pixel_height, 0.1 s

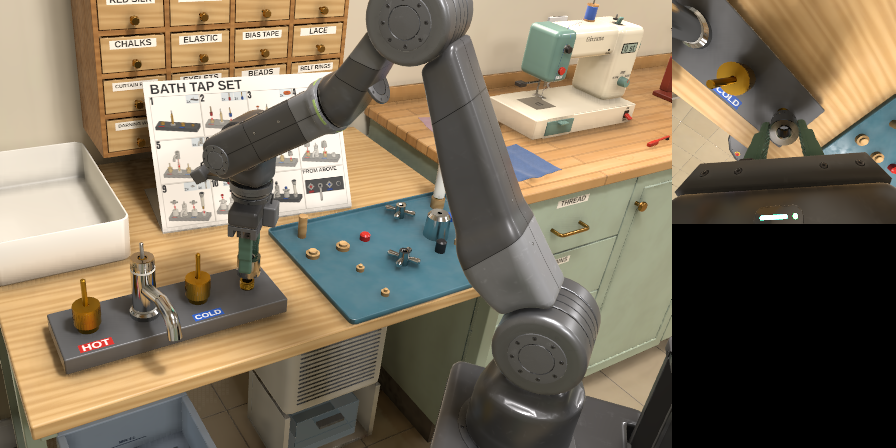R -87 667 991, 0 100 0, 14 0 99, 38. Camera 760, 5 51 86, 100 -9 0

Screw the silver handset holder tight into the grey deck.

R246258091499499500462
